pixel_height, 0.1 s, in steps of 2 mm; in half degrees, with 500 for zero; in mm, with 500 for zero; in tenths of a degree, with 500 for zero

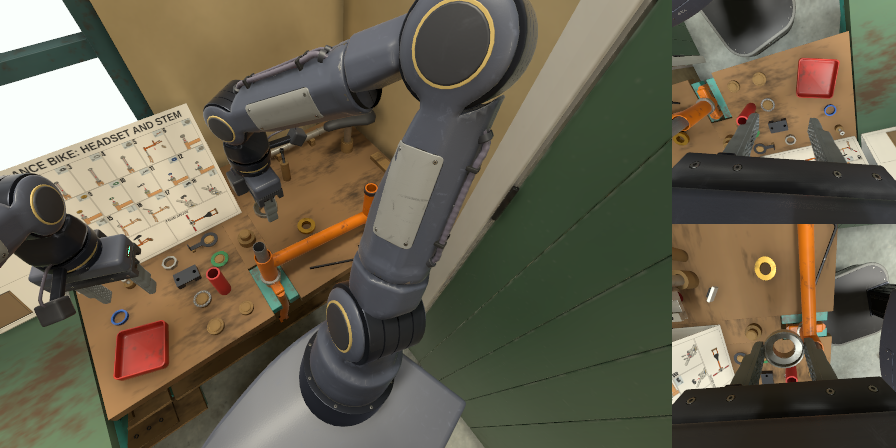R -141 516 384, 0 100 1, 56 1 -83, 47. L -336 492 196, 0 100 0, -97 0 -24, 59. Base. Camera 1512, 0 84 55, 100 0 0

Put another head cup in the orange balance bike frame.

R256226496499500500488 L126289510 B500500500
